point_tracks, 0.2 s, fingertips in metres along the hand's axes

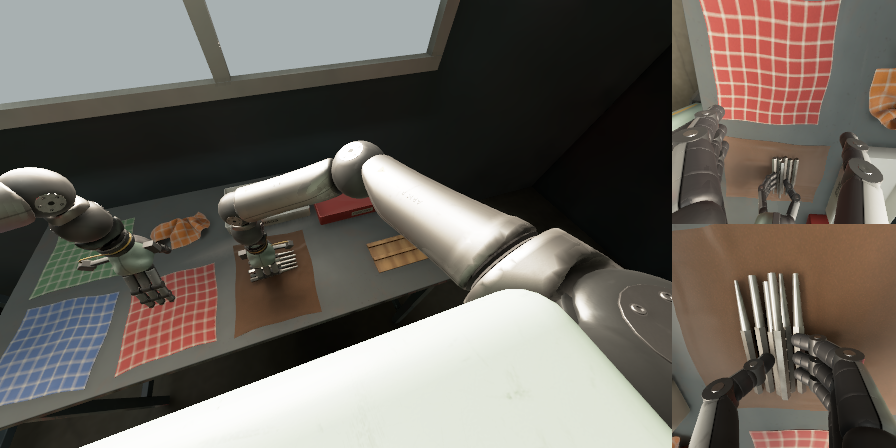R -223 140 751, -2 54 84, 31 81 -51, 20, tips 0 -20 145, 23 17 146, 0 18 146, -23 18 147. L -460 131 595, -1 58 81, -31 -77 55, 126, tips 0 76 145, 23 -74 147, 0 -74 147, -23 -74 147. Base. Head -18 54. Camera 1546, 0 -59 -81
0: (259.0, 248.8, 0.650)
1: (267.6, 259.4, 0.761)
2: (269.4, 270.0, 0.741)
3 thumb: (0.000, -0.020, 0.145)
4 index: (0.023, 0.017, 0.146)
5 middle: (0.000, 0.018, 0.146)
6 ring: (-0.023, 0.018, 0.147)
10: (128.4, 250.7, 0.498)
11: (165.0, 249.4, 0.635)
12: (158.6, 298.8, 0.555)
13 thumb: (0.000, 0.076, 0.145)
14 index: (0.023, -0.074, 0.147)
15 middle: (0.000, -0.074, 0.147)
16 ring: (-0.023, -0.074, 0.147)
base: (0.000, 0.000, 0.000)
head: (-0.315, 0.941)

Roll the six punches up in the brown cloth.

0: (257.6, 245.9, 0.638)
1: (266.5, 257.1, 0.749)
2: (268.4, 267.9, 0.729)
3 thumb: (0.000, -0.020, 0.144)
6 ring: (-0.023, 0.018, 0.146)
10: (128.4, 250.7, 0.498)
11: (164.9, 249.4, 0.635)
12: (158.6, 298.9, 0.555)
